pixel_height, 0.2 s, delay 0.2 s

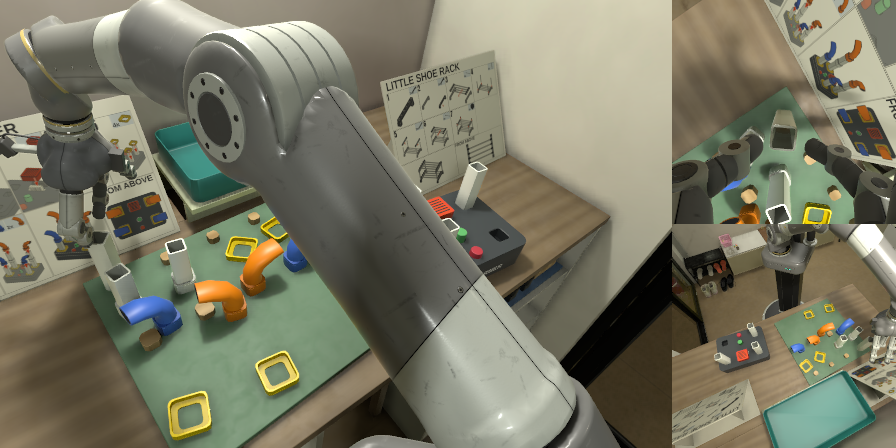R -369 527 531, -14 99 -1, -6 0 100, 43, tips 0 -34 176, 30 122 159, 0 32 178, -30 124 157. Camera 706, 5 69 73, 100 -8 0

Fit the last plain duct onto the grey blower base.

R092226167501504500501t500500500i500503497m500499500r500500500
